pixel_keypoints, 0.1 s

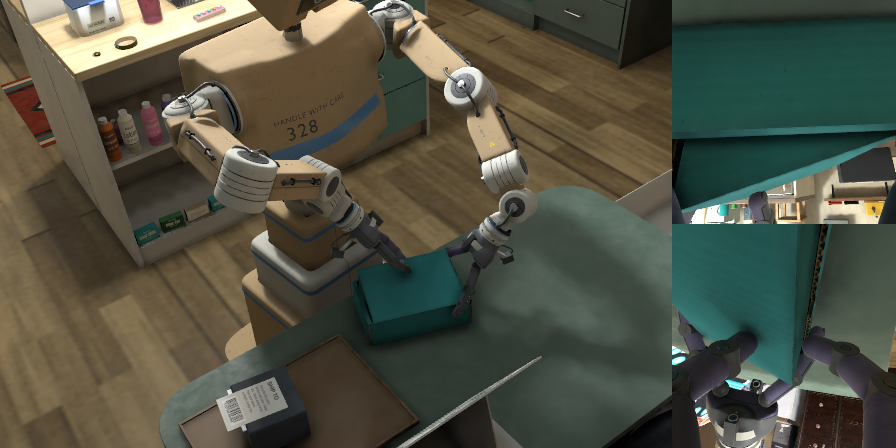R 141 80 1606, 70 58 41, -14 -44 88, 30, tips 0 -26 146, 0 20 145. L 228 132 1604, -57 72 38, 24 60 -77, 126, tips 0 78 144, 0 -75 145. Base. Camera 1196, -9 -77 -64

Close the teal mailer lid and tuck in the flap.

R527512493568566503562541503t500501500i500505501 L643533500619628501595559500t500501499i500498500
